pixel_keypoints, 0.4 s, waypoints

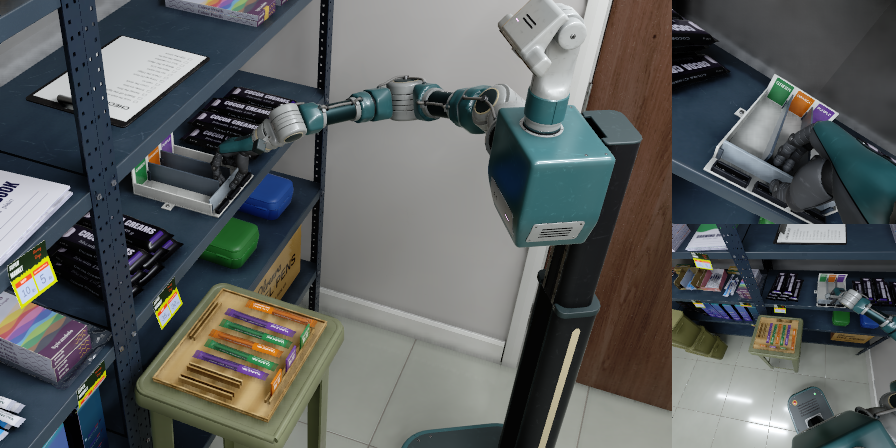R -257 -101 2027, -26 81 53, -91 -39 16, 15, tips 15 32 125, 24 62 125, 6 62 126, -10 41 63, -22 40 57. Base. Camera 1536, 5 -79 -61

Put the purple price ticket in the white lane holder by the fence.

R415367476410438478400431477t500500500i500500500m500500500r500499502l501499501 B500500500
